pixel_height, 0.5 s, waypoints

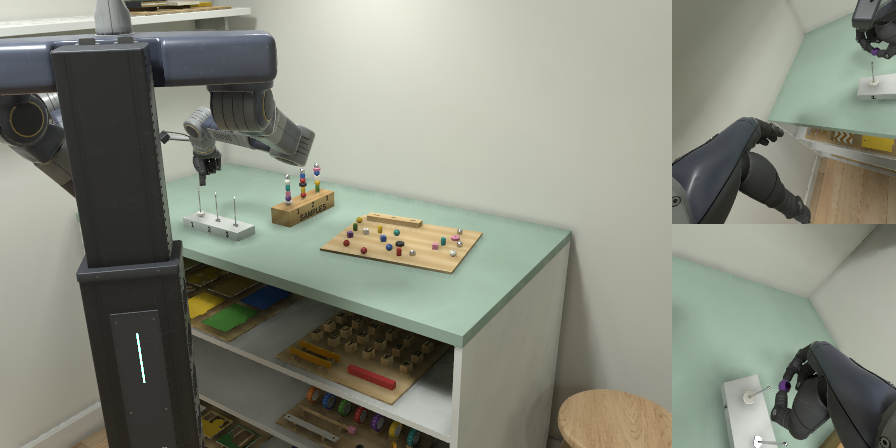R -393 559 1794, -1 100 3, -15 -4 99, 6, tips 18 32 107, 18 60 107, 6 44 65, -10 42 57, -22 41 52. L -642 465 1595, 0 100 0, 17 0 -99, 96, tips 15 12 123, 21 -106 124, 4 -106 125, -13 -107 122, -28 -104 102. Base. Camera 683, -1 36 93, 100 2 0

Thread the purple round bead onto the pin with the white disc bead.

R198187115500501500496t500503499i501497499m500500501r501500500l501499501 L087174218 B500500500
